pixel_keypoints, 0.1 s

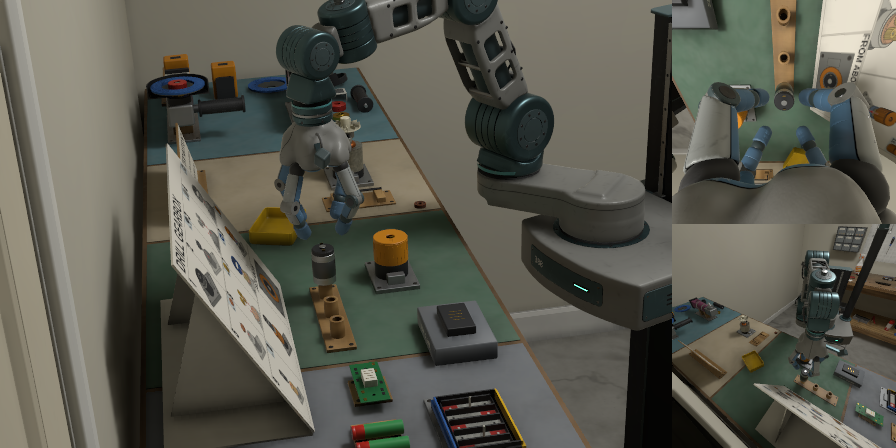R -24 -8 1708, 6 91 41, -80 -20 57, 59, tips 0 -39 158, 39 0 158, 0 39 157, -39 0 158. Base. Camera 838, -6 -91 -41

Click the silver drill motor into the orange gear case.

R478392503503508503464493502t500500500i500500500m500500500r500500500
